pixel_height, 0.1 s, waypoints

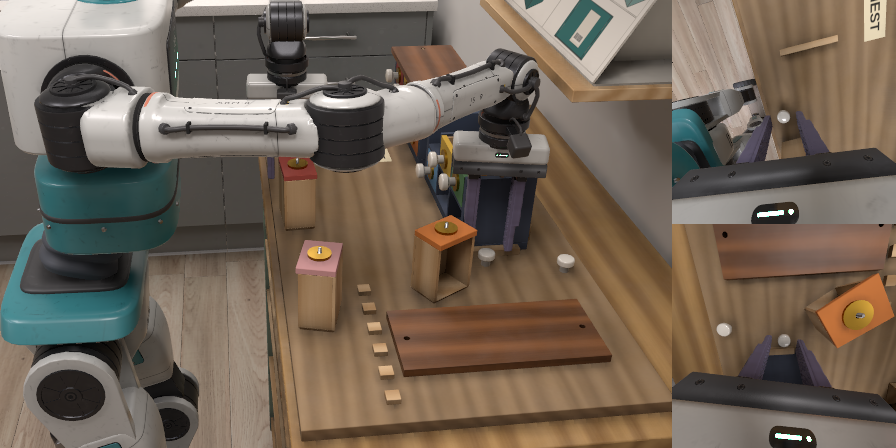R 239 662 1073, 0 100 0, -100 0 8, 46. L -71 664 1294, 0 100 0, 100 0 5, 46. Base. Camera 724, 1 51 86, 100 -2 0

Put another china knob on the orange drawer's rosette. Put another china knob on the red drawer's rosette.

R486250041500501500500 L287179042500501500500 B500500500
